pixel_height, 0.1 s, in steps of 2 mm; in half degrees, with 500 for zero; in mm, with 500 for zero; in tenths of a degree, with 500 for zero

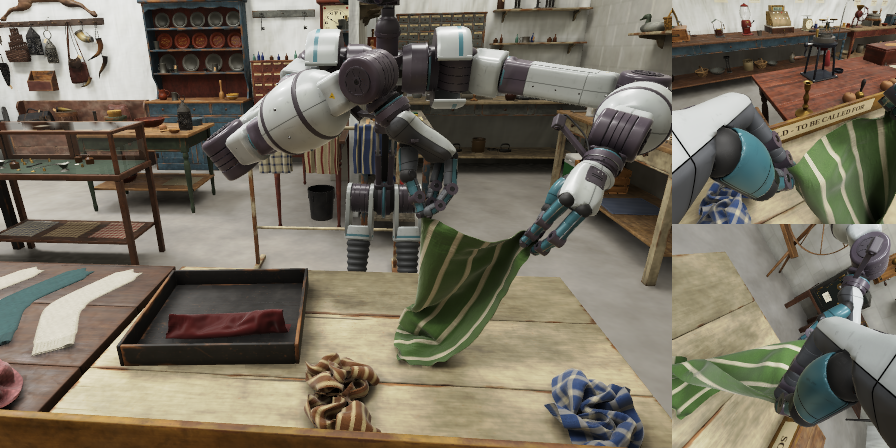R 158 267 764, -4 93 -37, 99 10 14, 0, tips 19 50 153, 26 63 155, 6 58 153. L 345 321 734, -52 85 11, 28 5 96, 0, tips 20 -49 154, 31 -62 155, 6 -61 155. Base. Camera 1402, -1 36 93, 100 2 0

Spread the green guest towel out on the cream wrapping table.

R422203573500500500500t506522491i503482493m501496498 L536228554496500492500t505474489i498517492m500509495 B500500500
